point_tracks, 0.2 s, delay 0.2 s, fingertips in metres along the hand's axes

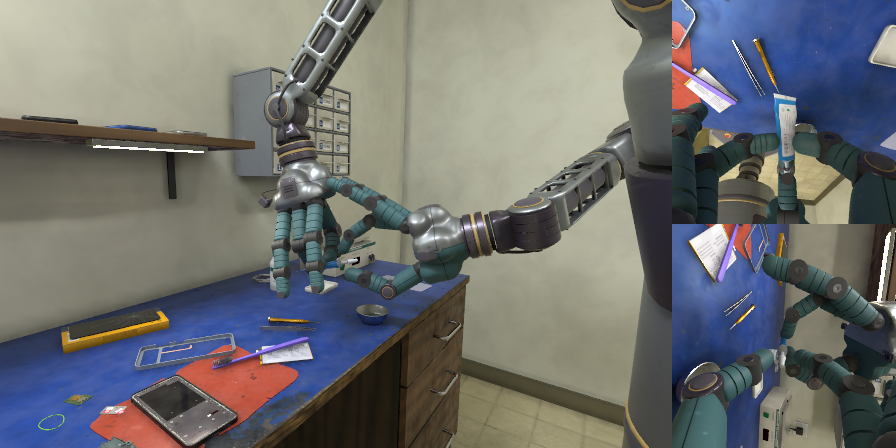R 36 76 767, -90 22 39, -25 -97 -3, 30, tips 0 -31 232, 37 164 206, 0 27 234, -37 164 207. L -24 95 788, 24 97 4, 37 -13 92, 16, tips 0 27 208, 37 -125 233, 0 -18 210, -37 -124 232. Camera 336, 1 -99 -14
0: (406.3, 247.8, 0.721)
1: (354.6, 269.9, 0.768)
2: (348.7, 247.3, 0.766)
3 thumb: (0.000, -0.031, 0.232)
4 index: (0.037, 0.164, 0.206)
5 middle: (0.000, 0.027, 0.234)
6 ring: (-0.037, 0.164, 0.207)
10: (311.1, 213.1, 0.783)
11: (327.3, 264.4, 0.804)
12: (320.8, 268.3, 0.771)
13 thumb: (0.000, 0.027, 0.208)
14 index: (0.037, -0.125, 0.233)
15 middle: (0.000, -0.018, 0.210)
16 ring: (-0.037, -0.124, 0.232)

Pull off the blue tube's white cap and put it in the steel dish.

0: (409.9, 248.3, 0.718)
1: (357.8, 270.6, 0.765)
2: (351.8, 247.7, 0.763)
5 middle: (0.000, 0.028, 0.234)
10: (311.0, 213.1, 0.783)
11: (326.0, 265.1, 0.798)
12: (322.1, 267.4, 0.778)
13 thumb: (0.000, 0.014, 0.200)
14 index: (0.037, -0.125, 0.232)
15 middle: (0.000, -0.005, 0.205)
16 ring: (-0.037, -0.125, 0.232)
